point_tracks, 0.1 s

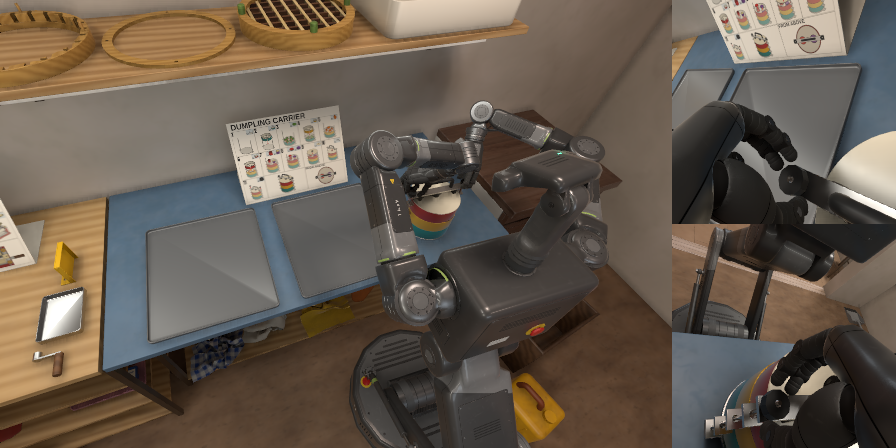R 442 -148 1159, -6 63 77, -22 75 -63, 31, tips 14 23 125, 24 69 125, 6 69 125, -10 40 66, -22 39 59. L 253 -106 1113, -5 62 78, 92 33 -21, 31, tips 15 -24 124, 24 -70 125, 6 -70 125, -10 -40 66, -21 -39 59. Base. Camera 985, 5 -62 -78
0: (477.8, 152.0, 1.066)
1: (464.0, 174.9, 1.175)
2: (464.3, 184.8, 1.143)
3: (0.014, 0.023, 0.125)
4: (0.024, 0.069, 0.125)
5: (0.006, 0.069, 0.125)
6: (-0.010, 0.040, 0.066)
7: (-0.022, 0.039, 0.059)
10: (421.0, 162.8, 1.020)
11: (419.4, 193.1, 1.108)
12: (404.4, 188.2, 1.119)
13: (0.015, -0.024, 0.124)
14: (0.024, -0.070, 0.125)
15: (0.006, -0.070, 0.125)
16: (-0.010, -0.040, 0.066)
17: (-0.021, -0.039, 0.059)
base: (0.000, 0.000, 0.000)

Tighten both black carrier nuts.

0: (477.6, 152.1, 1.066)
1: (464.1, 175.0, 1.175)
2: (464.4, 184.9, 1.143)
3: (0.015, 0.023, 0.125)
7: (-0.021, 0.039, 0.059)
10: (420.9, 162.7, 1.020)
11: (419.3, 193.0, 1.108)
12: (404.3, 188.1, 1.118)
14: (0.024, -0.069, 0.125)
17: (-0.022, -0.040, 0.059)
